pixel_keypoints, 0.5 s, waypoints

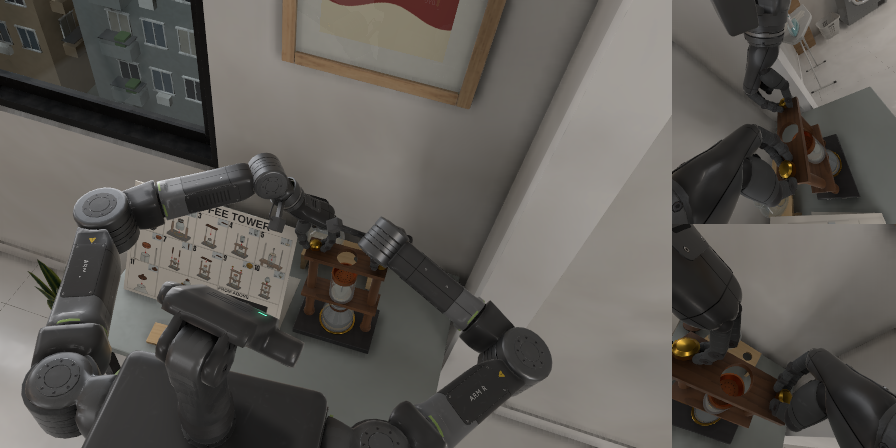R 93 78 1245, -9 64 77, 37 -70 62, 13, tips 18 30 124, 23 54 124, 6 61 126, -10 43 56, -22 42 51. L -45 44 1257, -9 64 76, -99 -1 -11, 22, tips 15 -28 125, 24 -65 125, 6 -65 125, -9 -41 63, -21 -40 57. Base. Camera 2037, 9 -64 -76

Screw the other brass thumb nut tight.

R550500500539562498545543502t500496500i500504500m500505500r500500500l501500500 L482475500467528499490528500t500504500i500496500m500496500r500500500l500500500 B500500500
